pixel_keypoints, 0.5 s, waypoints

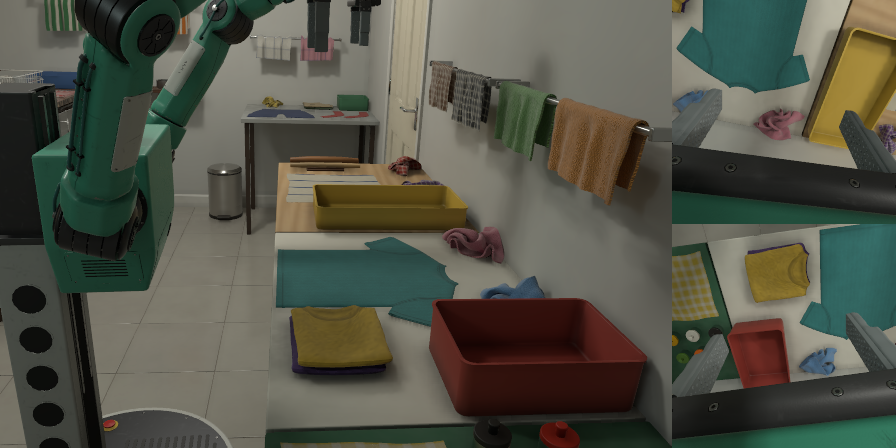R -32 -303 937, -4 94 34, -14 -34 93, 110. L 55 -440 1335, -4 94 34, -14 -34 93, 110. Base. Camera 610, 3 -94 -34

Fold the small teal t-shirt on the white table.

R482125500485231500476226500 L524146500517222500527225500 B534571470
